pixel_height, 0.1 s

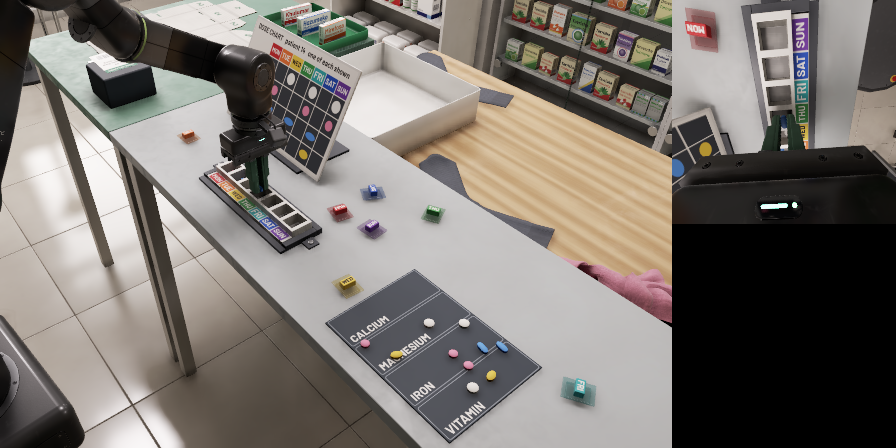R -147 683 941, 1 100 -1, -78 0 -63, 8. Base. Camera 729, 0 64 77, 100 1 0

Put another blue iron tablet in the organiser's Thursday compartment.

R256186039501500501497 B500500500
